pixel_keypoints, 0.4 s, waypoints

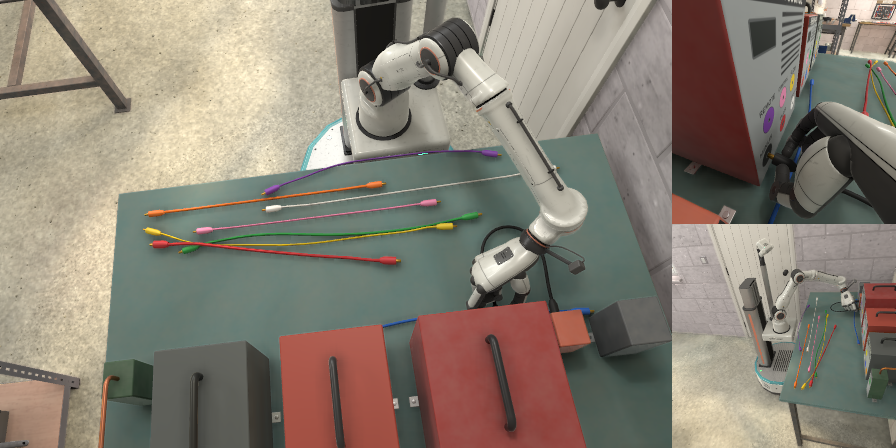R 373 215 1175, 13 81 57, -99 15 2, 4, tips 24 48 154, 26 83 156, 9 64 89, -14 60 80, -31 59 73. Base. Camera 2021, -7 -40 -92

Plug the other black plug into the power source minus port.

R661581497662638498655640497t502510496i502490495m500499500r500500500l501500501 B500500500
